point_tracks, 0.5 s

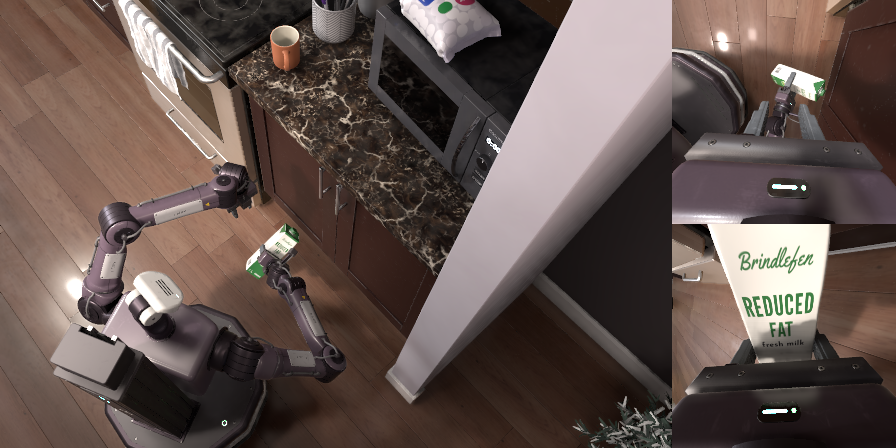R -243 109 2205, -22 -35 91, 73 56 39, 67. L -299 -46 1890, -3 45 90, 75 -58 31, 42. Camera 2241, 3 -44 -90
0: (273.5, 265.7, 2.095)
1: (260.5, 245.9, 2.188)
2: (278.6, 258.7, 2.222)
10: (236.3, 189.7, 1.783)
11: (248.7, 202.8, 1.900)
12: (232.9, 214.1, 1.880)

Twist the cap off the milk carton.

0: (259.2, 263.2, 2.038)
1: (250.1, 239.8, 2.129)
2: (272.0, 248.3, 2.152)
10: (236.3, 189.8, 1.783)
11: (248.7, 202.9, 1.900)
12: (233.0, 214.1, 1.880)
